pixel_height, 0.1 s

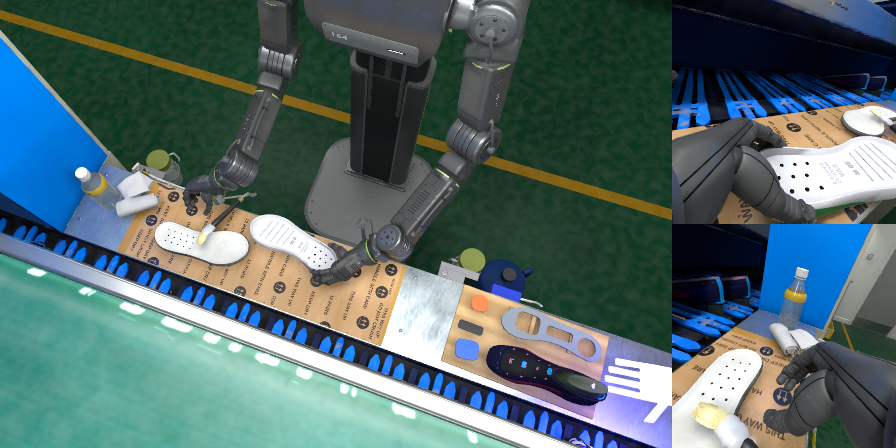R -378 1192 504, -23 89 -39, -91 -5 41, 30, tips 12 18 105, 17 60 106, 3 61 105, -10 61 102, -23 63 92. L -59 1226 376, -66 65 39, 51 1 86, 68, tips 14 1 105, 18 -79 106, 4 -81 106, -10 -82 102, -23 -78 91. Base. Camera 1252, -2 93 36, 100 2 0

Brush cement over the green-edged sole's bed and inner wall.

R209216060491514501499t500500500m500499500r500500500l500500500 L322259025501500500484t500481501i500509500m500505500r500504501l498499500
